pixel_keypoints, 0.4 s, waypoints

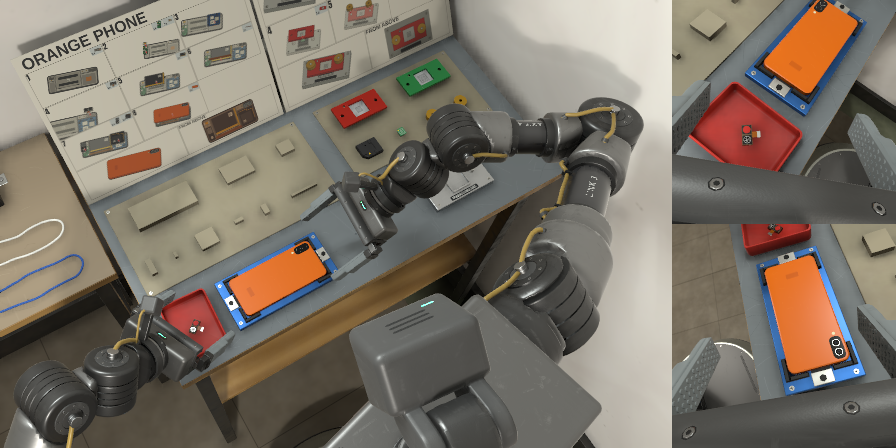R -20 34 1200, -72 57 40, -44 -82 37, 110. L -222 151 1144, 39 -29 87, 83 52 -20, 110. Base. Camera 1217, 5 -43 -90

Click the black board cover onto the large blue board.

R541466500 L316688500 B500500500
